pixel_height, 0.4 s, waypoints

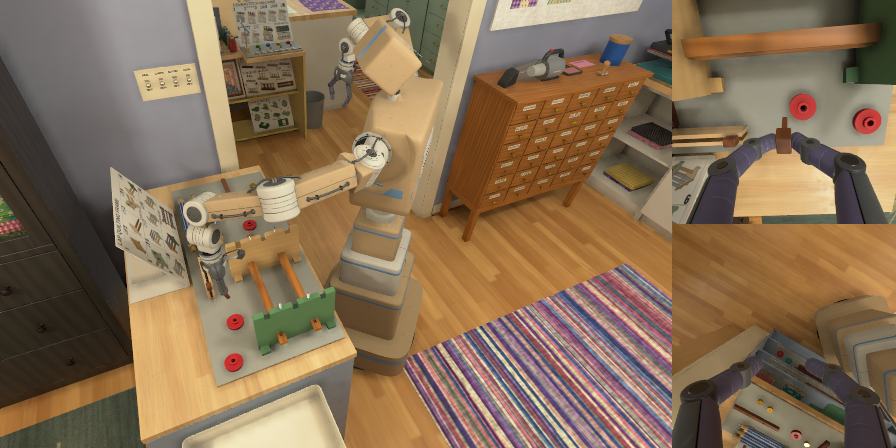R 34 791 1616, -16 99 6, 76 16 -63, 44, tips 0 -31 146, 0 30 147. L -309 968 732, 3 100 2, 40 1 -92, 9, tips 0 13 145, 0 -13 146. Base. Camera 1116, 2 69 73, 100 -3 0

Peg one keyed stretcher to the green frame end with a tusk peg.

R337099325500500500501t500500500i500500500 L222287148500500500491t500471483i500541471 B477521509
